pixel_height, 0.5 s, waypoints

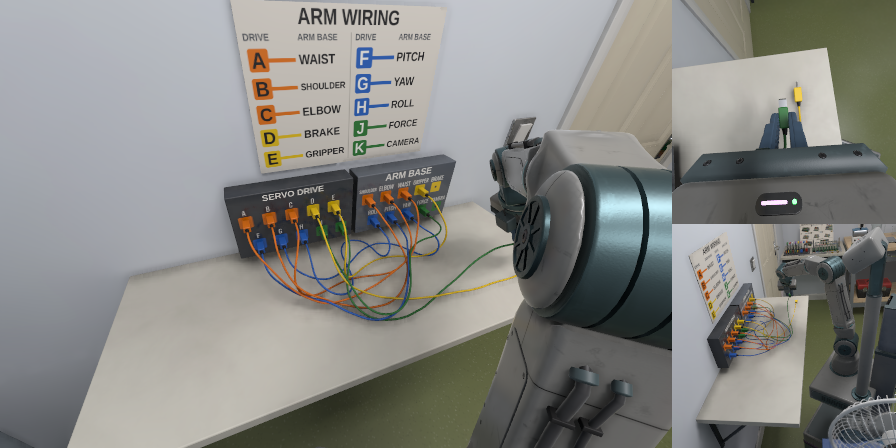R 420 375 464, 47 87 15, 30 0 -95, 13. Base. Head 6 36. Camera 464, 0 58 81, 100 0 0

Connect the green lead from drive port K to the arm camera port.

R500220110500434500491 B500500500
